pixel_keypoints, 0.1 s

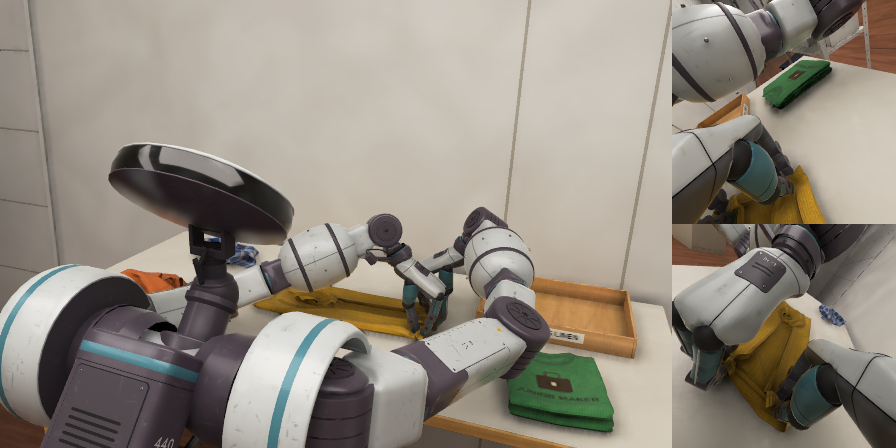R 247 214 1577, -2 95 30, -94 -12 32, 0, tips 21 42 154, 29 62 155, 5 64 154. L 208 248 1459, -3 95 30, -94 -13 33, 1, tips 21 -43 154, 30 -64 155, 6 -65 155. Base. Camera 1487, 3 -95 -30

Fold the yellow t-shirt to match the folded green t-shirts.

R597559501596624502591623500t503524492i499487494m501495497 L588585502583653500588655502t502478493i499512495m501508496 B500500500
